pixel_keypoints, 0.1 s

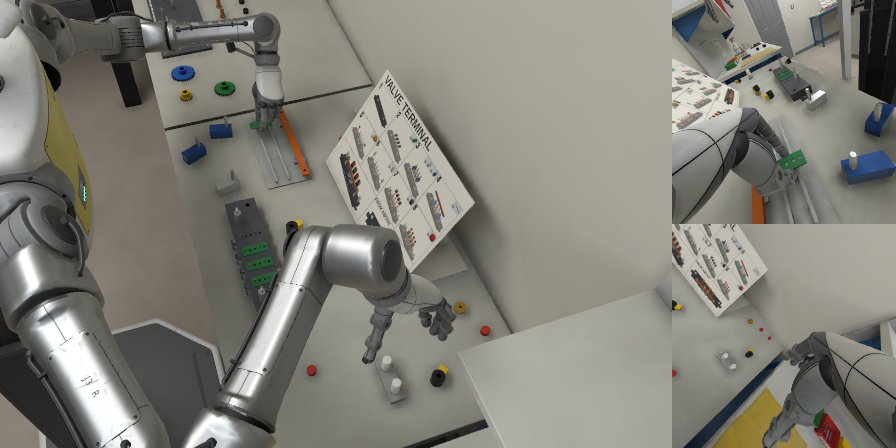R 94 168 939, -10 81 58, 83 -25 50, 104, tips 9 -10 133, 25 112 135, 6 113 135, -11 113 131. L -196 -264 1645, -20 66 72, -33 -74 58, 10, tips 16 -32 134, 16 -68 135, 7 -48 69, -11 -46 61. Base. Camera 1221, 2 -60 -80

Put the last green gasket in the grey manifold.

R576576500t500500500i500500500m500500500r500500500 L428300471421354471423361474t500496499i501504499m500501502r500500501 B500500500
